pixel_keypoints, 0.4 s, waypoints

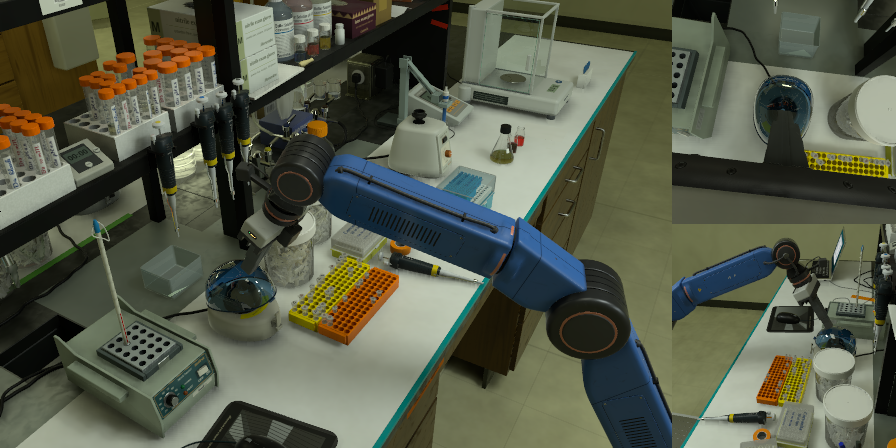R -159 76 1188, -40 58 71, 55 -46 69, 0. Camera 1772, -1 -84 -55

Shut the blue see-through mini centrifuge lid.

R441523507418584506424576506
